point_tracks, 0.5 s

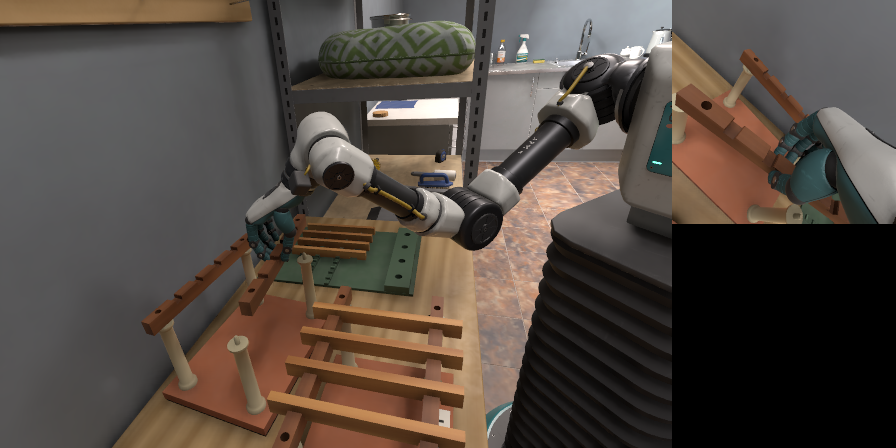R -107 54 643, 9 88 47, -99 2 15, 14, tips 16 32 125, 21 61 125, 4 61 125, -12 59 122, -28 57 110. Base. Camera 583, -9 -88 -47
0: (262.6, 191.9, 0.587)
1: (284.2, 253.4, 0.641)
2: (266.2, 253.6, 0.646)
3: (0.016, 0.032, 0.125)
4: (0.021, 0.061, 0.125)
5: (0.004, 0.061, 0.125)
6: (-0.012, 0.059, 0.122)
7: (-0.028, 0.057, 0.110)
base: (0.000, 0.000, 0.000)

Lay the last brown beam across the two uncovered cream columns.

0: (253.1, 207.9, 0.554)
1: (272.1, 271.9, 0.608)
2: (261.5, 270.4, 0.615)
3: (0.014, 0.045, 0.121)
4: (0.021, 0.056, 0.124)
5: (0.004, 0.057, 0.124)
6: (-0.012, 0.056, 0.121)
